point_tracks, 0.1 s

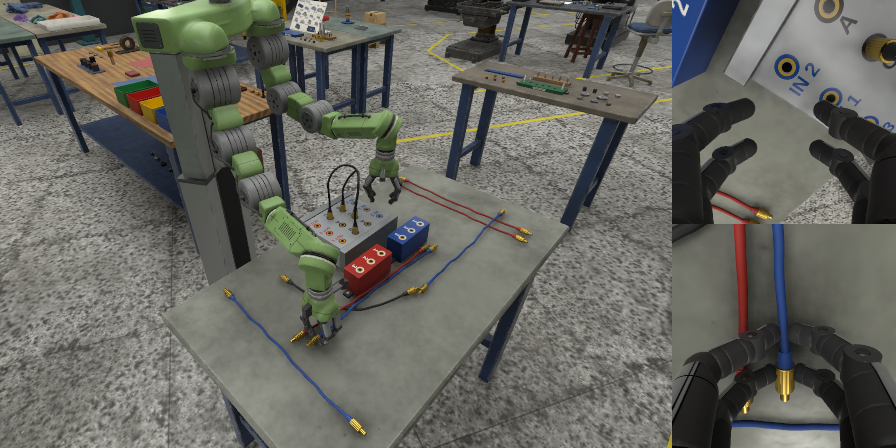R -37 280 1010, 0 80 60, 71 42 -56, 3, tips 18 -9 147, 18 10 147, -18 13 145, -18 -13 145. L 154 -92 1311, 1 78 62, -98 -11 15, 44, tips 18 30 146, 18 -30 146, -18 -30 146, -18 30 146. Base. Camera 852, -1 -80 -60
0: (319.4, 299.7, 0.938)
1: (317.5, 329.0, 1.016)
2: (323.8, 334.2, 1.003)
3: (0.018, -0.009, 0.147)
4: (0.018, 0.010, 0.147)
5: (-0.018, 0.013, 0.145)
6: (-0.018, -0.013, 0.145)
10: (383.4, 164.2, 1.237)
11: (371.5, 194.7, 1.316)
12: (390.8, 196.5, 1.306)
13: (0.018, 0.030, 0.146)
14: (0.018, -0.030, 0.146)
15: (-0.018, -0.030, 0.146)
16: (-0.018, 0.030, 0.146)
base: (0.000, 0.000, 0.000)

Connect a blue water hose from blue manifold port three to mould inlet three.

0: (323.4, 293.2, 0.928)
1: (321.4, 324.3, 1.004)
2: (327.4, 328.2, 0.994)
3: (0.018, 0.037, 0.107)
4: (0.018, -0.047, 0.086)
5: (-0.018, -0.041, 0.092)
6: (-0.018, 0.041, 0.093)
